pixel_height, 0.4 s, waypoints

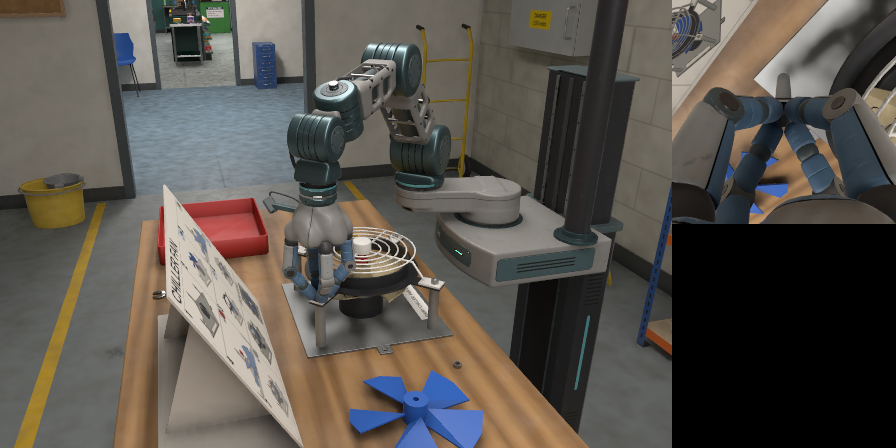R -31 481 879, 0 100 0, 97 0 25, 10, tips 0 -15 157, 14 0 158, 0 14 157, -15 0 157. Base. Camera 597, 0 38 92, 100 1 0

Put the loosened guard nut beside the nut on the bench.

R319286120500500500490t500503498i494500497m500495497r504500498 B500500500
